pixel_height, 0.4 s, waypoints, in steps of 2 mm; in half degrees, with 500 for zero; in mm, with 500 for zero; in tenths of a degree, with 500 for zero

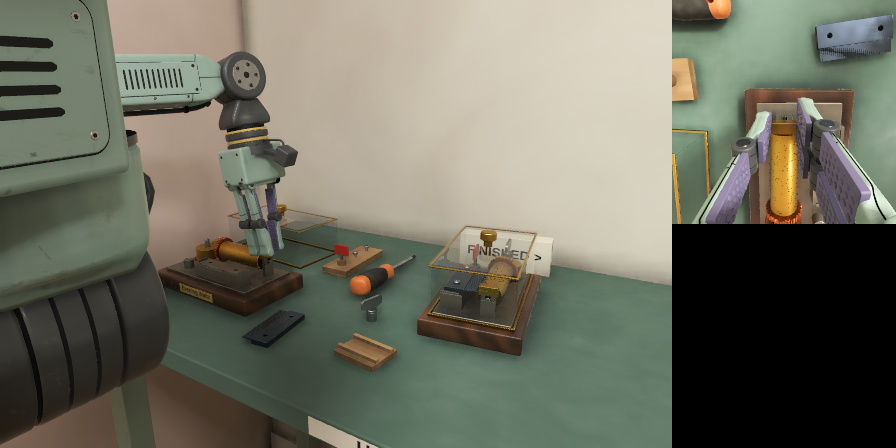R -112 235 728, 14 98 -11, -60 0 -80, 22. Base. Camera 1143, -1 28 96, 100 3 0

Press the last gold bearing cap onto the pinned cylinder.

R268248447500500500478 B500500500
